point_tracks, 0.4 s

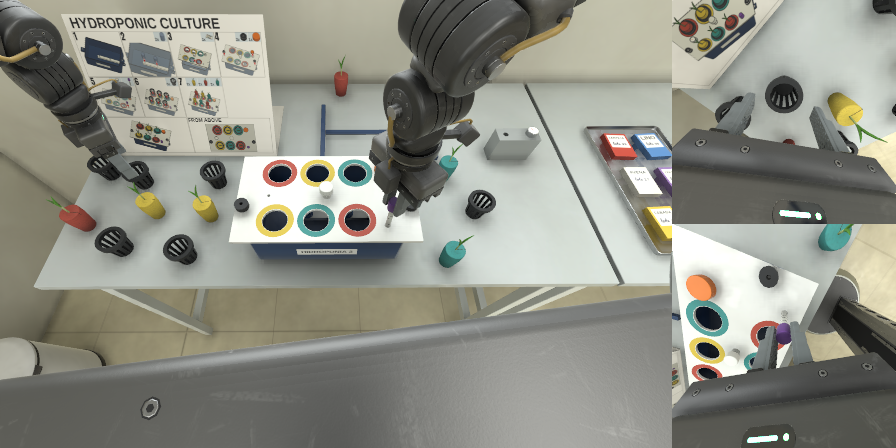R 100 -35 509, 0 49 87, 55 73 -41, 18. L -469 -140 661, -1 49 87, 58 71 -40, 75. Base. Camera 1443, 0 -49 -87
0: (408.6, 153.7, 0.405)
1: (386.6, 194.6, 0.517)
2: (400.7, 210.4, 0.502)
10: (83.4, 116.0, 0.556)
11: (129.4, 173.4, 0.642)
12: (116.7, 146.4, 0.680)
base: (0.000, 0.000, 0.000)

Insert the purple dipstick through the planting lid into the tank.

0: (405.3, 163.0, 0.421)
1: (387.9, 204.3, 0.530)
2: (394.9, 212.4, 0.522)
10: (83.3, 116.0, 0.556)
11: (129.4, 173.5, 0.642)
12: (116.7, 146.5, 0.680)
